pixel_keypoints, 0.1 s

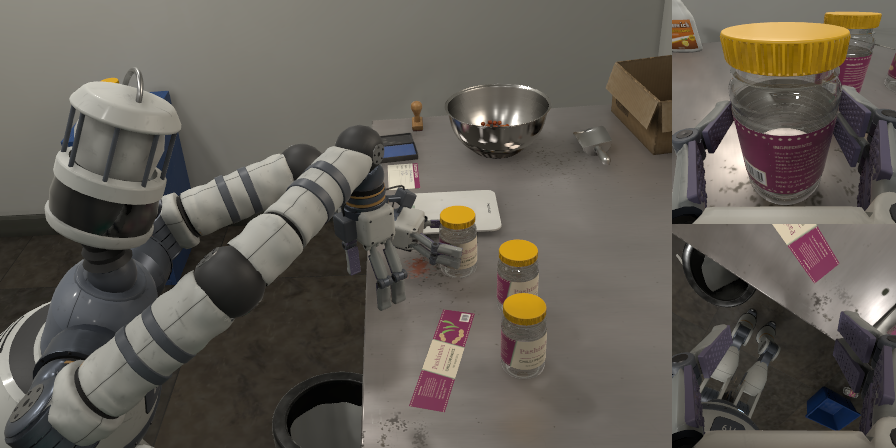R 56 91 1222, 10 85 52, 51 41 -76, 94. L 251 38 1563, 91 26 -32, -41 52 -75, 90. Camera 948, -10 -84 -53

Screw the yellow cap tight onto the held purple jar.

R529488500 L568504500620543508630512493
